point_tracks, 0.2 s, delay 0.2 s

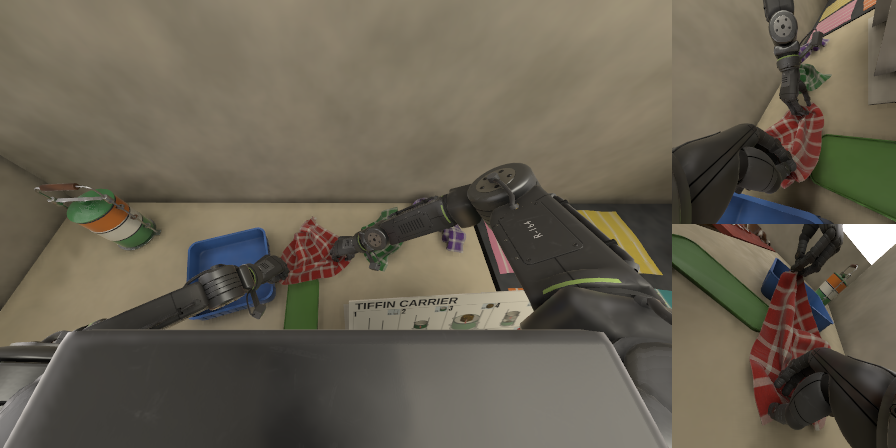R 22 117 761, -1 50 87, -99 -11 5, 17, tips 13 26 104, 20 56 105, 5 54 105, -8 33 55, -18 33 50. L -157 152 631, 0 50 86, -59 70 -41, 0, tips 14 -46 99, 20 -45 104, 4 -45 103, -9 -36 47, -18 -35 43. Base. Head 0 60. Camera 1530, 0 -50 -87
0: (343.2, 242.6, 0.656)
1: (346.9, 258.1, 0.760)
2: (336.2, 256.8, 0.761)
3: (0.013, 0.026, 0.104)
4: (0.020, 0.056, 0.105)
5: (0.005, 0.054, 0.105)
6: (-0.008, 0.033, 0.055)
7: (-0.018, 0.033, 0.050)
10: (268.2, 261.8, 0.527)
11: (276.6, 279.7, 0.627)
12: (281.5, 274.1, 0.635)
13: (0.014, -0.046, 0.099)
14: (0.020, -0.045, 0.104)
15: (0.004, -0.045, 0.103)
16: (-0.009, -0.036, 0.047)
17: (-0.018, -0.035, 0.043)
base: (0.000, 0.000, 0.000)
head: (0.000, 1.046)

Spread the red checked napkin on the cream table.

0: (343.3, 243.2, 0.658)
1: (344.6, 258.3, 0.762)
2: (338.8, 257.7, 0.763)
3: (0.015, 0.050, 0.095)
4: (0.018, 0.043, 0.101)
5: (0.004, 0.043, 0.101)
6: (-0.008, 0.034, 0.053)
7: (-0.017, 0.033, 0.048)
10: (268.3, 261.7, 0.527)
11: (276.7, 279.6, 0.627)
12: (281.6, 274.0, 0.635)
13: (0.019, -0.072, 0.079)
14: (0.016, -0.027, 0.095)
15: (0.004, -0.028, 0.093)
head: (0.002, 1.046)
